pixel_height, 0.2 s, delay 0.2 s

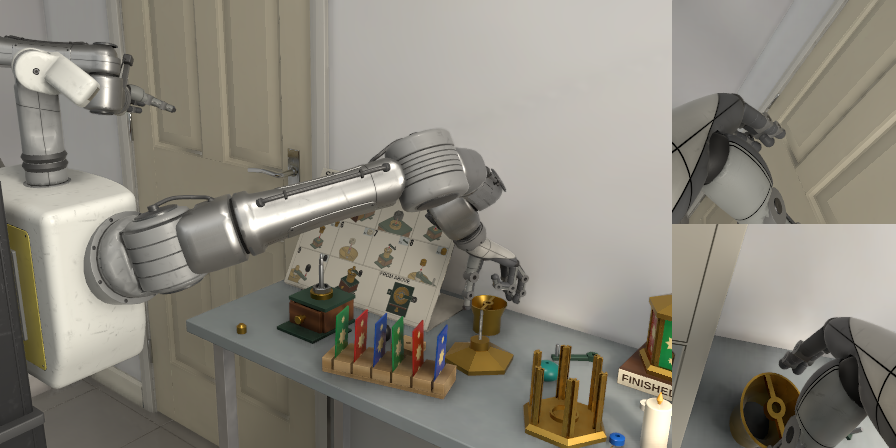R 309 621 1402, -1 100 0, 94 1 33, 92, tips 10 -4 134, 25 103 138, 7 106 135, -11 43 71. L -426 285 1784, 64 33 70, 73 2 -68, 104, tips 9 10 133, 25 -112 135, 7 -113 135, -11 -113 131. Base. Camera 690, 0 31 95, 100 0 0

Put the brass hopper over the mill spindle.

R488304055500500500499t500501500i500507498m500498500 L155101405500500500500 B500500500
